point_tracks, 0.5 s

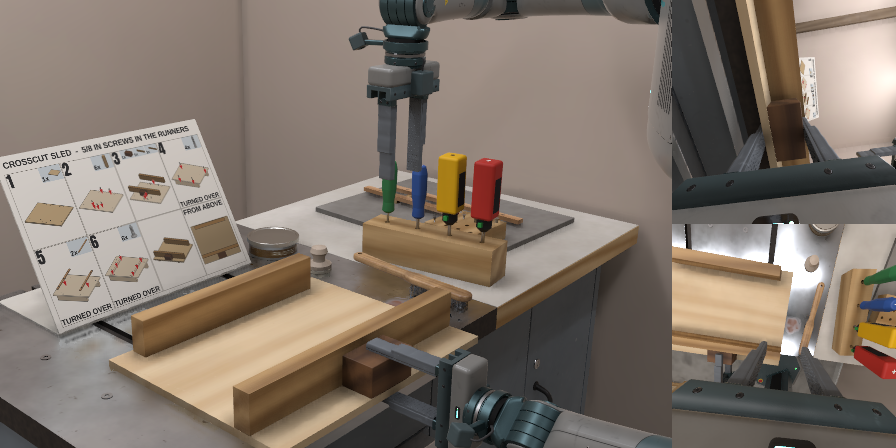R 104 -91 1408, -1 95 32, 65 -23 72, 62. L 58 205 1241, -75 -22 62, 1 -95 -32, 60. Base. Camera 624, 1 -95 -32
0: (402.7, 92.2, 1.370)
1: (384.1, 171.4, 1.378)
2: (414.9, 162.0, 1.437)
10: (446.7, 396.5, 1.167)
11: (376.9, 342.2, 1.228)
12: (375.5, 392.5, 1.254)
base: (0.000, 0.000, 0.000)

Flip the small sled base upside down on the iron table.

0: (432.2, 64.5, 1.505)
1: (415.3, 136.8, 1.514)
2: (442.5, 129.1, 1.573)
10: (446.5, 395.7, 1.167)
11: (376.4, 354.1, 1.235)
12: (375.8, 379.4, 1.248)
